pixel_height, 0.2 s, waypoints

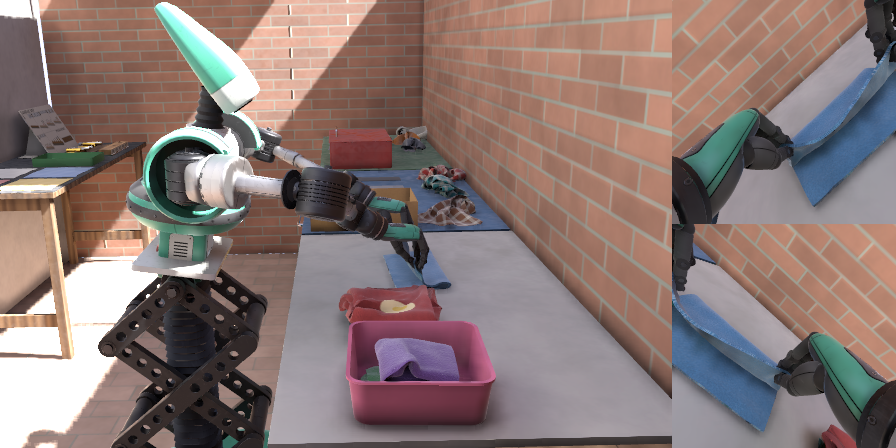R 189 534 1569, 37 92 10, 90 -38 23, 0, tips 16 40 125, 21 52 126, 3 49 125, -12 47 122, -28 49 109. L 180 537 1797, 36 93 -9, -90 37 21, 0, tips 18 -45 124, 23 -53 127, 5 -47 124, -12 -47 121, -28 -48 109. Base. Camera 600, -1 27 96, 100 2 0

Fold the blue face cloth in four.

R413266052500501499500t505538479i497475488m502489494r500501500l500501500 L401241050500499499500t503465480i496526488m500508495r500499501l500499500 B500500500
